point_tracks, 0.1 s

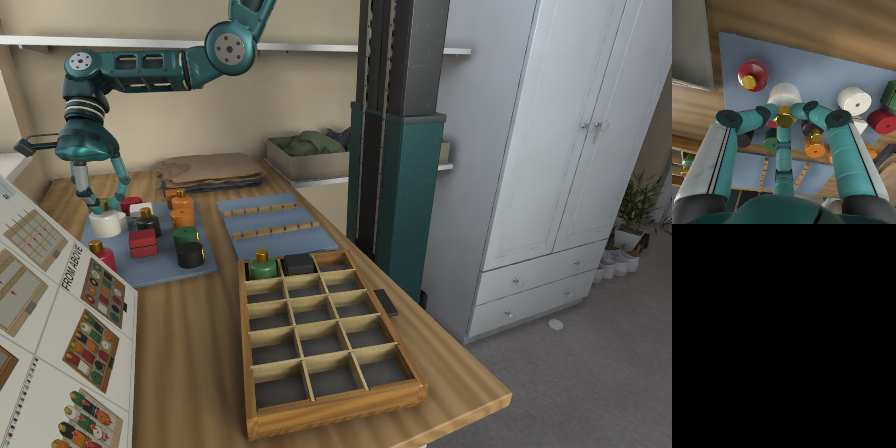R -455 -40 749, -4 91 42, -11 -42 90, 17, tips 0 -16 152, 15 9 152, -14 8 152. Base. Camera 1179, 3 -91 -42
0: (85.8, 141.0, 0.699)
1: (96.1, 206.2, 0.733)
2: (104.4, 199.2, 0.766)
3: (0.000, -0.016, 0.152)
4: (0.015, 0.009, 0.152)
5: (-0.014, 0.008, 0.152)
base: (0.000, 0.000, 0.000)

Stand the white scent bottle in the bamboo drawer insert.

0: (111.3, 136.3, 0.693)
1: (122.7, 200.8, 0.734)
2: (126.3, 196.7, 0.754)
3: (0.000, -0.008, 0.149)
4: (0.005, 0.003, 0.147)
5: (-0.004, 0.002, 0.147)
